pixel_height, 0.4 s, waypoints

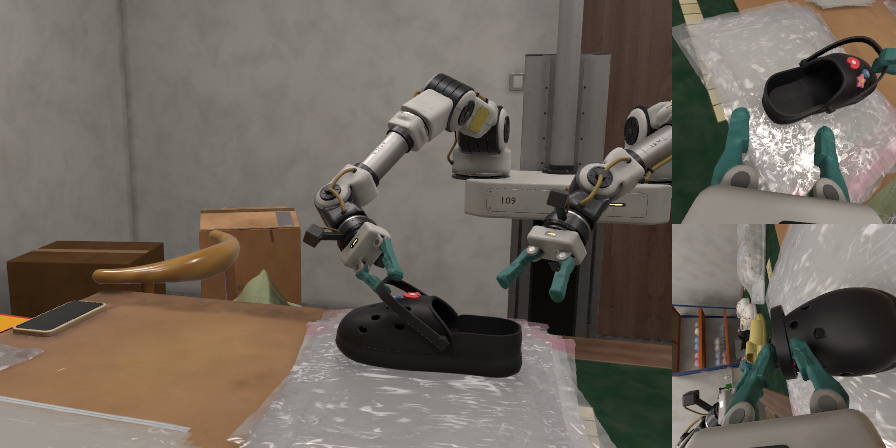R 74 247 909, 37 43 -82, -57 80 16, 13. L 274 248 885, -60 64 -48, -62 0 78, 72. Camera 376, 0 18 98, 100 0 0

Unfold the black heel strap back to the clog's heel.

R387270142500500500487 L529284127
